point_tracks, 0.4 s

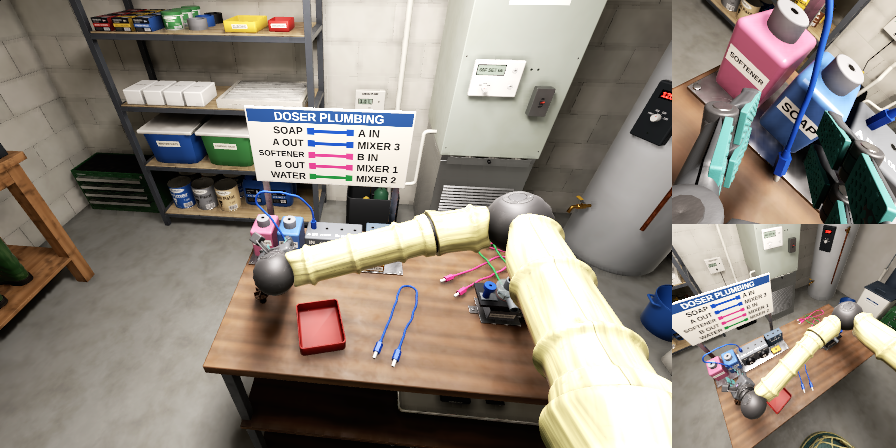R -154 71 896, -12 -14 98, 91 -40 6, 49. Camera 729, 0 -78 -63
0: (276.5, 259.6, 0.778)
1: (267.3, 254.0, 0.894)
2: (290.4, 243.8, 0.898)

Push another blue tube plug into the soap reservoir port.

0: (288.8, 274.5, 0.789)
1: (275.8, 267.7, 0.902)
2: (298.7, 257.2, 0.909)
